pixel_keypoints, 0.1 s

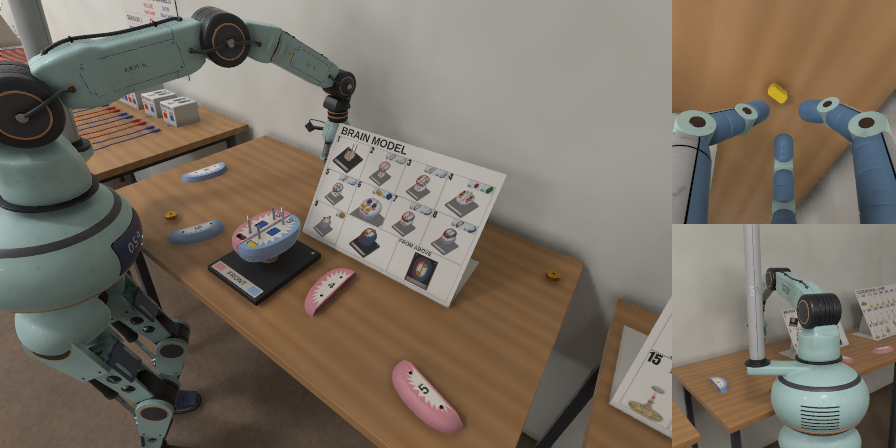R 3 -184 1153, -1 81 59, 74 -39 54, 29, tips 0 -23 146, 19 12 146, -19 11 147. Base. Camera 598, 4 -81 -58

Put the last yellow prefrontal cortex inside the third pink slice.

R502363501492421499508414500t500500500i500500500m500500500 B500500500
